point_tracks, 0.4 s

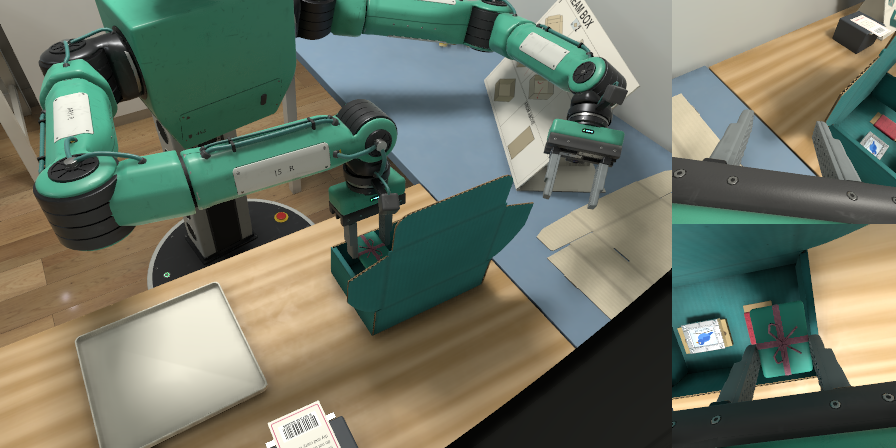R 54 31 864, 6 78 63, -89 33 -32, 49. L 385 -46 861, -31 93 -19, -93 -25 26, 59. Base. Camera 1585, 1 -67 -74
0: (366.0, 181.8, 0.789)
1: (385.8, 234.9, 0.875)
2: (349.4, 249.3, 0.853)
10: (585.1, 129.2, 0.885)
11: (544.4, 189.1, 0.872)
12: (595.2, 200.6, 0.851)
base: (0.000, 0.000, 0.000)

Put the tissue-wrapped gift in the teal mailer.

0: (380.8, 213.2, 0.857)
1: (397.8, 260.0, 0.942)
2: (366.0, 273.5, 0.921)
10: (585.0, 129.2, 0.884)
11: (544.2, 189.2, 0.871)
12: (595.0, 200.7, 0.850)
